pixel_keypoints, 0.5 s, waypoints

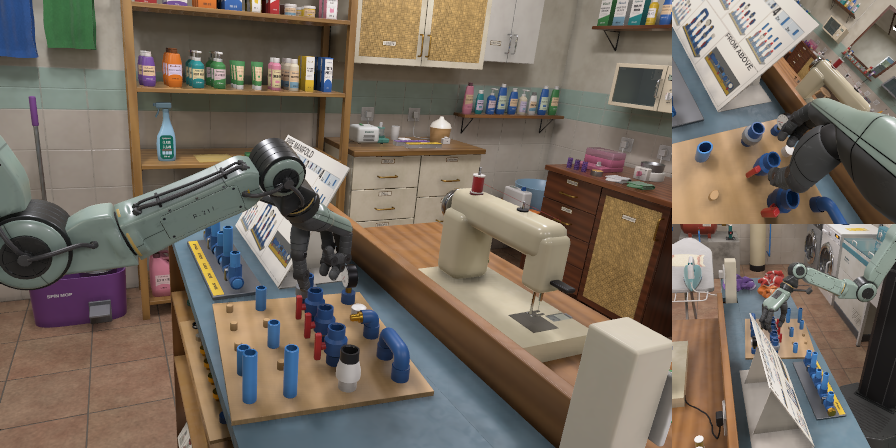R -35 94 953, -3 94 35, 61 -26 74, 49, tips 19 22 148, 31 90 150, 8 90 150, -13 48 80. Camera 500, 6 -95 -32

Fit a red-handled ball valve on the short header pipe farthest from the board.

R480508510469605516488590504t500507500i500492500m501490500r500500500
